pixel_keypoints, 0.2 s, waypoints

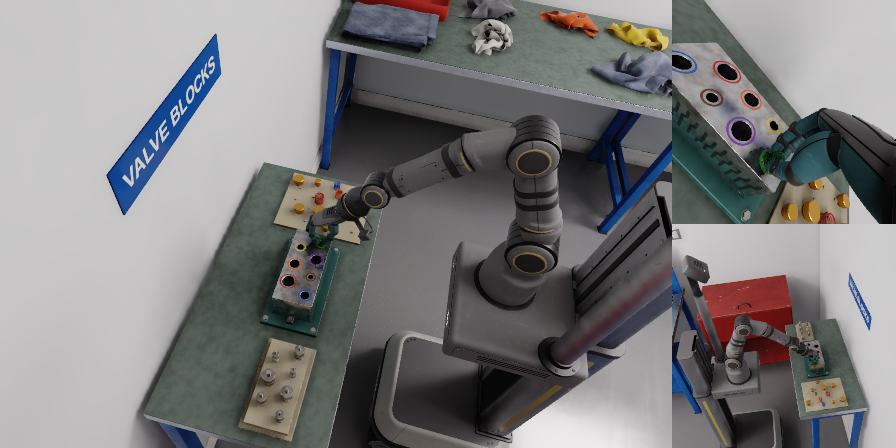R -33 36 1133, -8 62 78, -99 -17 3, 9, tips 13 29 104, 20 50 105, 5 52 105. Base. Camera 1018, 9 -61 -78

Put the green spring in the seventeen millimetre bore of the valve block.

R489474501489523501481522501t500509497i499495498m500495498 B500500500
